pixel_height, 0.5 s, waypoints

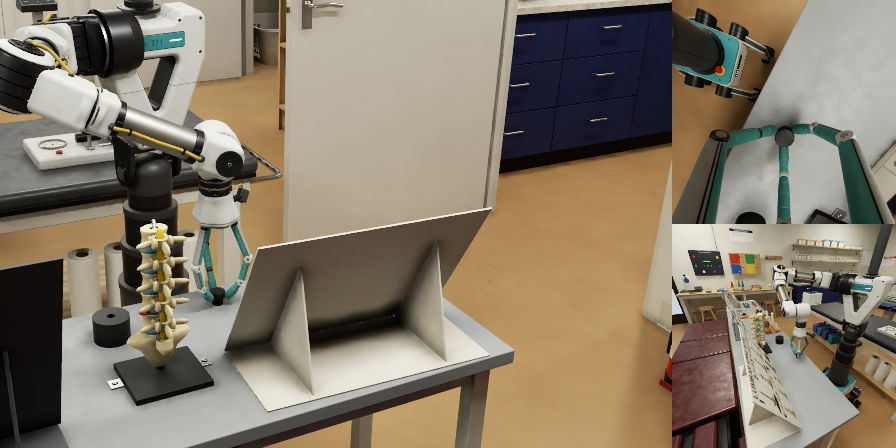R -195 823 1548, 0 100 0, 48 0 -88, 27, tips 0 -19 200, 18 10 200, -17 10 200. Base. Camera 849, 1 40 92, 100 -4 0

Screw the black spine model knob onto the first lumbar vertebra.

R216285037500500500482t500516494i482489492m517490493 B500500500
